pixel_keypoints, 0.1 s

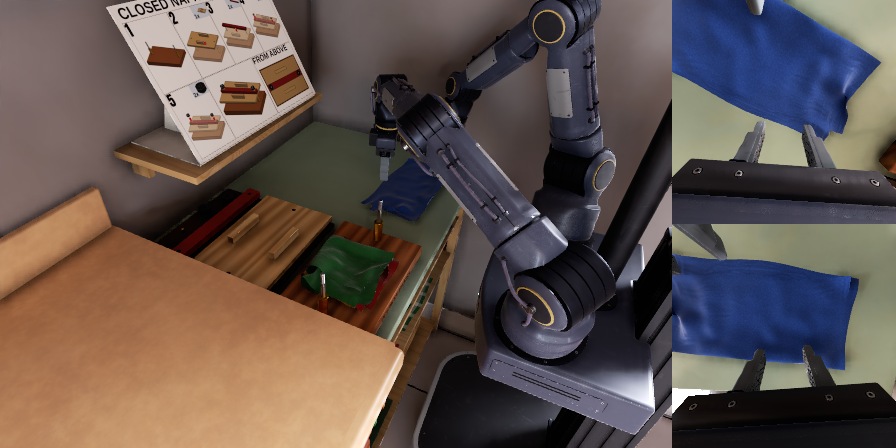R 275 -165 1224, -16 75 64, 36 -56 75, 47. L 130 -143 1193, -1 79 61, -18 60 -78, 46. Base. Camera 680, 1 -79 -61

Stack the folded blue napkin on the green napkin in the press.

R613363480596430480603412485 L554353524548425519555405522 B500500500
